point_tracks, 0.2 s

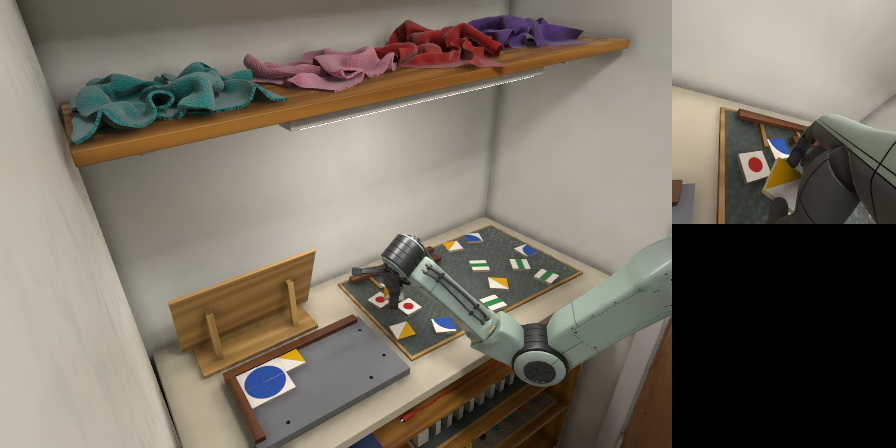R 149 182 1110, 7 82 57, 12 -57 81, 27, tips 22 25 129, 22 88 130, 8 54 76, -14 51 67. Camera 769, -6 -88 -48
0: (392.9, 257.5, 1.042)
1: (392.7, 300.2, 1.091)
2: (393.0, 287.2, 1.129)
3: (0.022, 0.025, 0.129)
4: (0.022, 0.088, 0.130)
5: (0.008, 0.054, 0.076)
6: (-0.014, 0.051, 0.067)

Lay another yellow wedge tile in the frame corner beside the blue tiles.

0: (377.3, 270.2, 1.000)
1: (378.1, 311.3, 1.056)
2: (377.9, 301.9, 1.082)
3: (0.023, 0.031, 0.127)
4: (0.023, 0.080, 0.128)
5: (0.008, 0.053, 0.076)
6: (-0.014, 0.051, 0.068)
